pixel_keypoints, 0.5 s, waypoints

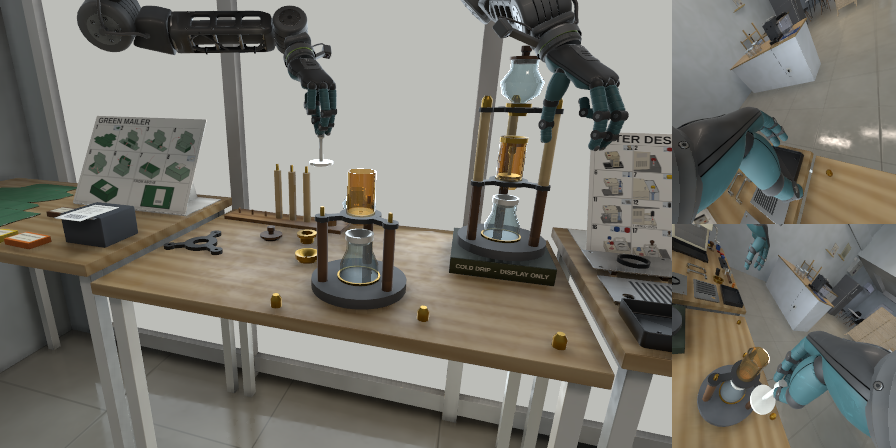R -29 -191 831, 2 97 26, 45 22 -86, 7, tips 15 33 124, 24 54 125, 6 57 126, -10 42 56. L 361 -133 637, -1 95 31, -45 -29 85, 69, tips 15 -5 125, 24 -89 126, 6 -89 125, -10 -40 66. Base. Camera 1146, 1 -95 -32

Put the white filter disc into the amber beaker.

R523252434521353433527353439t501513496i499493497m499492496r500499501 L748244499708365496760375503t500500500i500500500m500499500r500500500 B500500500
